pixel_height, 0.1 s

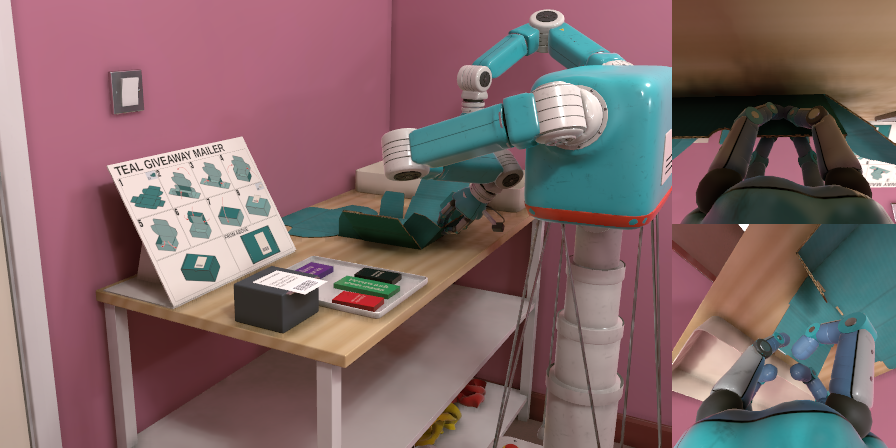R 361 363 1939, 0 100 -1, -86 0 51, 6, tips 0 0 123, 19 0 91, 0 19 91, -20 0 91. L 264 491 1709, -56 76 34, 8 45 -89, 1, tips 0 7 122, 7 0 122, 0 -7 122, -6 0 123. Base. Camera 535, 0 27 96, 100 0 0

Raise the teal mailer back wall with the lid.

R469158172500500500507t500490504i503500509m500503509r497500509 L443228042500500499499t499472477i461500455m499538456r540500456 B500500500
